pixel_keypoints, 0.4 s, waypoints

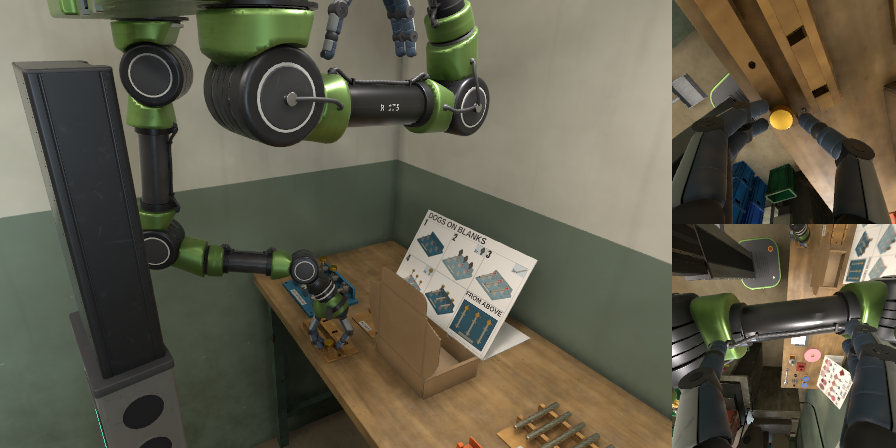R 49 -256 634, 0 92 39, 80 -24 55, 126, tips 0 -75 146, 12 74 147, -12 74 147. L -16 316 1167, -3 92 39, 99 7 -9, 33, tips 0 25 145, 12 -25 147, -12 -24 147. Base. Camera 1642, 0 -92 -39

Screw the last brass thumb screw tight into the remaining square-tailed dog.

R535115500 L494618500501676500485673499t500492500i500508500m500507500 B500500500
